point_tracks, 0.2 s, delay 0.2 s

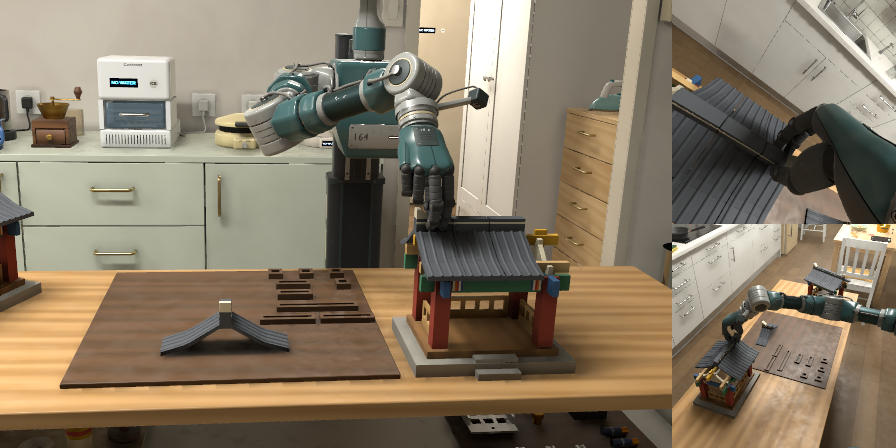R 146 -8 1111, 0 97 25, 11 25 -96, 14, tips 15 33 125, 24 62 125, 6 62 125, -10 43 56, -22 42 51. Base. Camera 480, 3 -97 -25
0: (436.0, 137.2, 1.080)
1: (430.3, 214.7, 1.127)
2: (435.7, 220.3, 1.094)
3: (0.015, 0.033, 0.125)
4: (0.024, 0.062, 0.125)
5: (0.006, 0.062, 0.125)
6: (-0.010, 0.043, 0.056)
7: (-0.022, 0.042, 0.051)
base: (0.000, 0.000, 0.000)

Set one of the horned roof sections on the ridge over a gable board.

0: (436.3, 138.5, 1.080)
1: (429.9, 215.4, 1.130)
2: (436.3, 222.0, 1.092)
3: (0.014, 0.030, 0.125)
4: (0.024, 0.065, 0.125)
5: (0.006, 0.065, 0.125)
6: (-0.011, 0.043, 0.056)
7: (-0.021, 0.041, 0.051)
